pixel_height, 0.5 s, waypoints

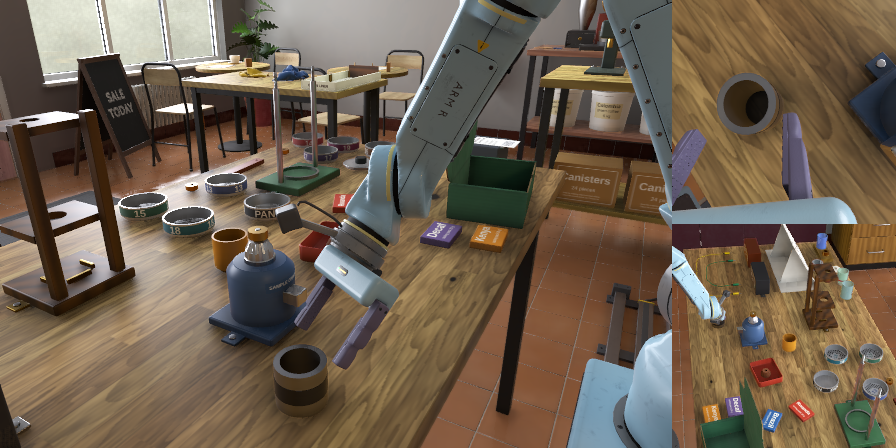R -35 328 495, -57 74 -36, -53 0 85, 72. Camera 401, 0 39 92, 100 1 0

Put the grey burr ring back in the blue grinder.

R288364028500500500500
